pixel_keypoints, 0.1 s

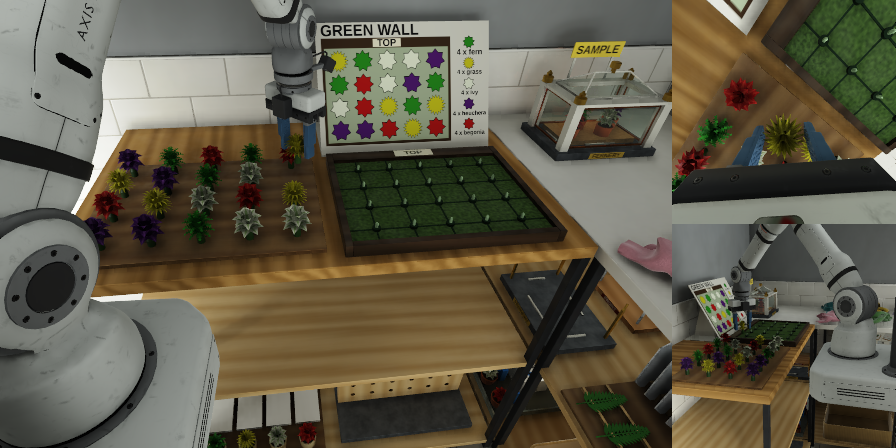R -77 -154 832, -1 78 63, 79 39 -47, 52. Base. Camera 499, 2 -78 -62

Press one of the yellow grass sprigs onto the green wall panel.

R475270488465354486488367492 B500500500
